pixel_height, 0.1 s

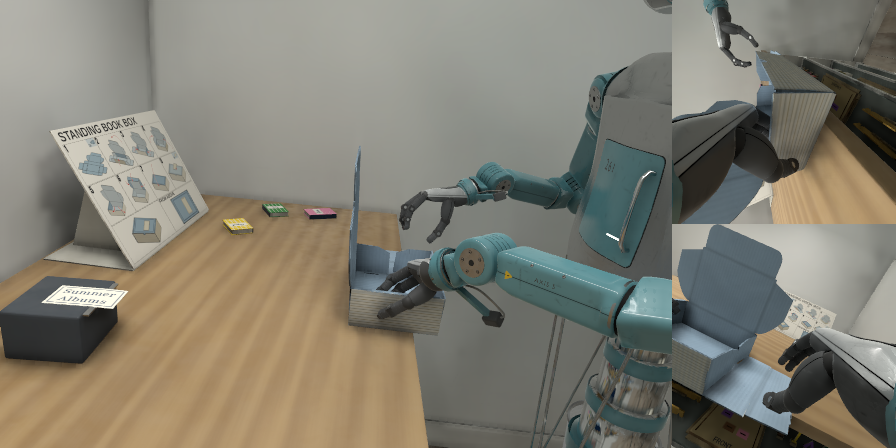R 221 361 1072, -41 85 -33, -91 -41 9, 48, tips 15 16 124, 22 78 125, 4 78 125. L 116 397 755, -67 74 6, -4 5 -100, 24, tips 15 -31 123, 21 -70 125, 5 -70 125. Base. Camera 439, 3 32 95, 100 -8 0

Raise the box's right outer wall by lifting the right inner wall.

R421234066515504510501t500500500i500500500m500500500 L394295067500500489525t500515500i500488500m499491500 B500500500
